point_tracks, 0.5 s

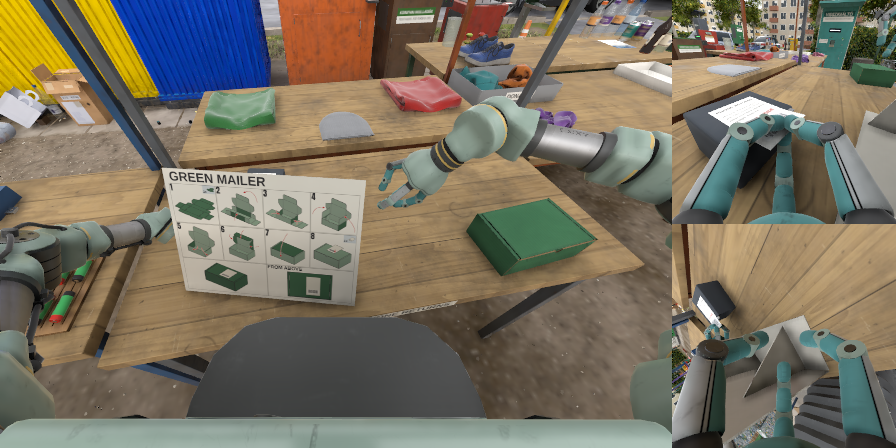R 124 -63 577, -50 39 77, 31 91 -26, 42, tips 0 -29 146, 25 15 147, -25 14 147. L -242 -86 716, 85 -38 37, 47 19 -86, 0, tips 0 8 146, 6 -3 146, -7 -4 147. Base. Head 0 50. Camera 1377, 0 -64 -77
0: (427.5, 167.8, 0.484)
1: (382.6, 185.2, 0.585)
2: (392.1, 208.2, 0.569)
3: (0.000, -0.029, 0.146)
4: (0.025, 0.015, 0.147)
5: (-0.025, 0.014, 0.147)
10: (210.6, 208.4, 0.671)
11: (253.5, 194.0, 0.707)
12: (252.3, 193.5, 0.725)
13: (0.000, 0.008, 0.146)
14: (0.006, -0.003, 0.146)
15: (-0.007, -0.004, 0.147)
base: (0.000, 0.000, 0.000)
head: (0.001, 0.872)

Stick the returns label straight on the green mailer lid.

0: (427.6, 167.8, 0.484)
1: (382.6, 185.1, 0.585)
2: (392.1, 208.2, 0.569)
10: (210.7, 208.7, 0.673)
11: (253.4, 194.3, 0.709)
12: (252.2, 193.8, 0.726)
13: (0.000, -0.001, 0.142)
14: (-0.005, 0.003, 0.139)
15: (0.006, 0.004, 0.139)
